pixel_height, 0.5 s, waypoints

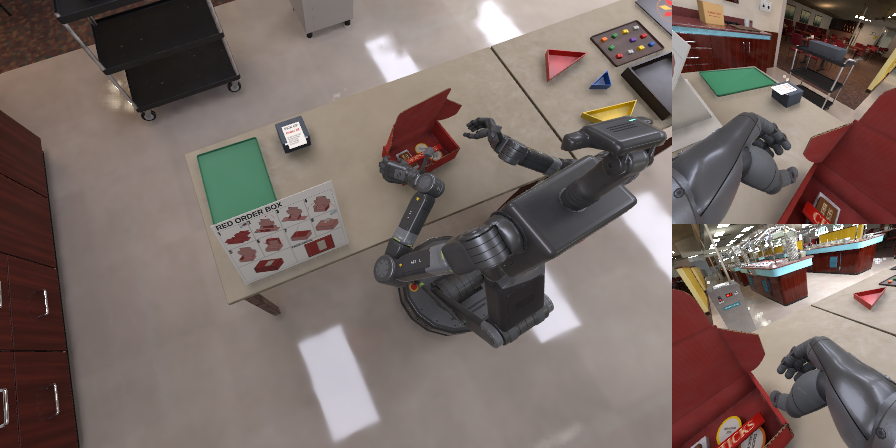R 471 1147 806, -65 66 37, 46 -5 89, 25, tips 15 27 125, 21 67 125, 4 67 125, -12 68 121, -27 70 109. L 175 1131 671, 5 67 74, 100 3 -9, 26, tips 15 -26 125, 21 -67 126, 4 -67 125, -12 -68 121, -28 -70 109. Base. Camera 1309, -3 94 35, 100 3 0

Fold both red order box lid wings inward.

R462107193497481498499t501500500m500500500r500500500l500500500 L391143195497503500501t500500500i500500500m500500500r500500500l500500500 B500500500
